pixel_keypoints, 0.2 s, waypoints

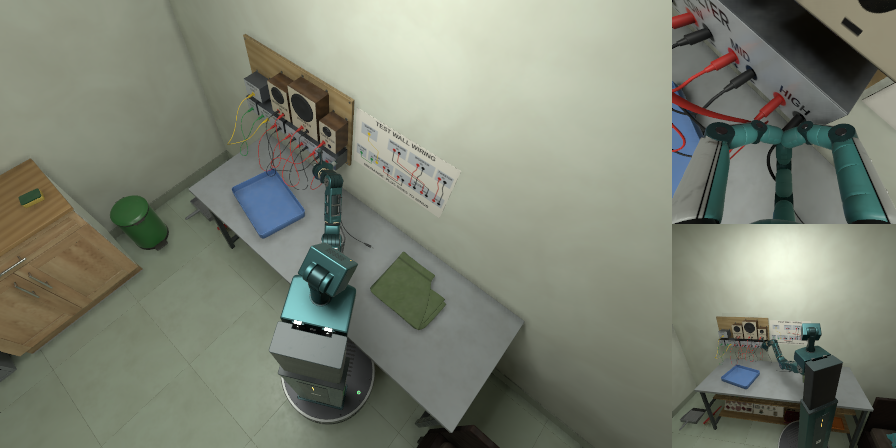R -38 -265 1713, 16 -26 95, 92 39 -5, 0, tips 0 -10 138, 5 3 134, -9 5 138. Base. Camera 1620, 0 -52 -86

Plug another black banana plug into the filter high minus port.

R486421500487414500494419500t500513488i488493487m519489481 B500500501
